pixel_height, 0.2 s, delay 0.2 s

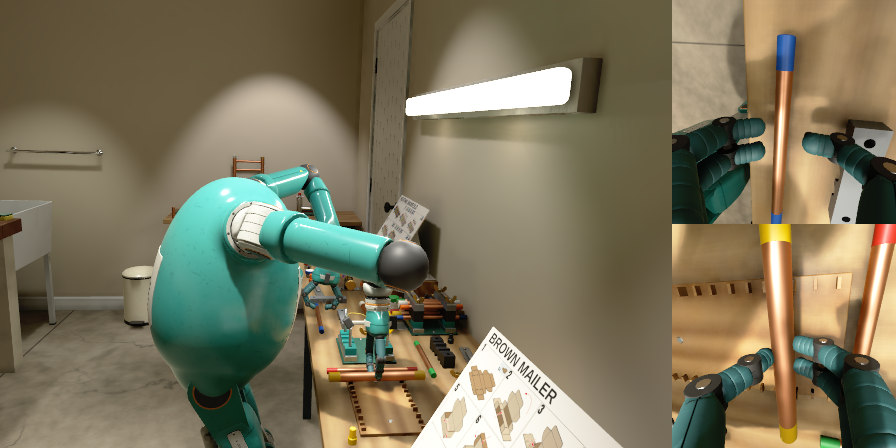R 117 566 1121, 2 98 -22, -11 22 97, 15, tips 0 -17 145, 12 15 146, -12 15 146. L -34 583 1581, -16 99 -2, 98 16 11, 30, tips 0 24 129, 12 -23 131, -12 -23 131. Base. Camera 607, 1 19 98, 100 -3 0

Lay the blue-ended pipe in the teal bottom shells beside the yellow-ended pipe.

R373331115508500501485t500522489i500481492m500483493 L319308024500500500499t500500500i500500500m500500500 B500500500
